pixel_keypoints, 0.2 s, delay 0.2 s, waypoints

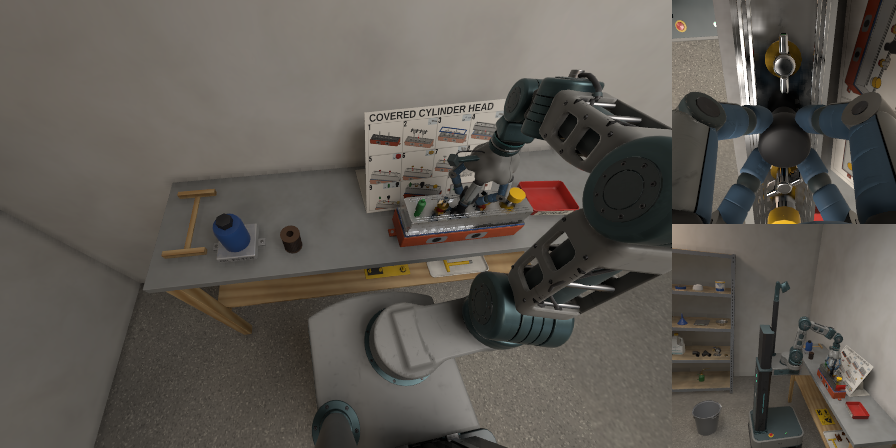R 348 -76 673, 1 52 85, 62 -68 40, 34, tips 0 -26 156, 26 0 156, 0 27 157, -27 0 156. Base. Head -10 58. Camera 696, 0 -53 -85

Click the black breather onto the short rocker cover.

R655406506629463508634449500t500521490i466500480m500465480r534500480 B500500500
